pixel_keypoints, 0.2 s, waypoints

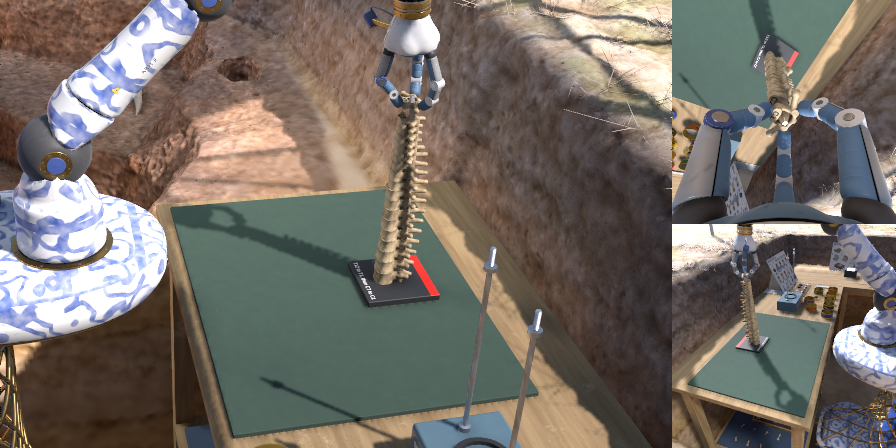R 126 -210 1770, 4 83 55, 96 -18 21, 35, tips 0 -23 146, 23 13 146, -23 13 146. Base. Camera 1110, 6 -85 -52

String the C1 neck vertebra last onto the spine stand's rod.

R573222504562324505585318503t500510496i485492494m514492494 B500500500
